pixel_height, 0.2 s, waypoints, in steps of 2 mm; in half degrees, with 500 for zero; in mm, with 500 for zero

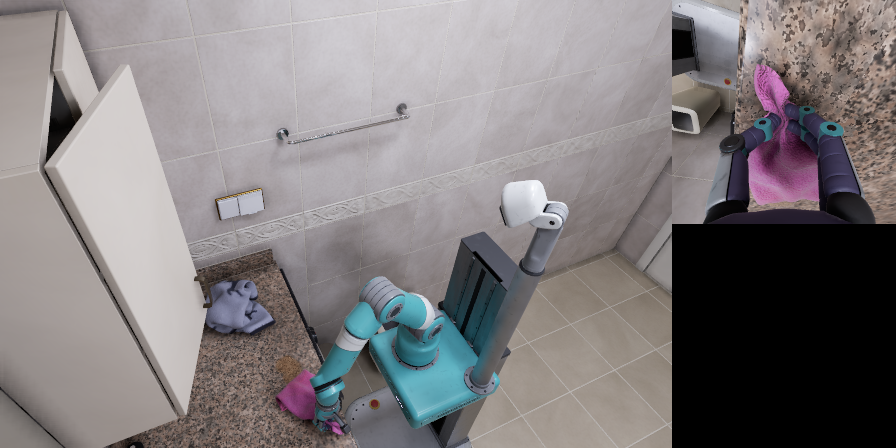R -17 1259 530, 0 100 0, -76 0 -65, 2, tips 0 -9 121, 10 6 123, -10 8 123. Camera 2155, 0 68 73, 100 0 0

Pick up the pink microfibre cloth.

R327421447500500500498t500532476i500474483m500474484
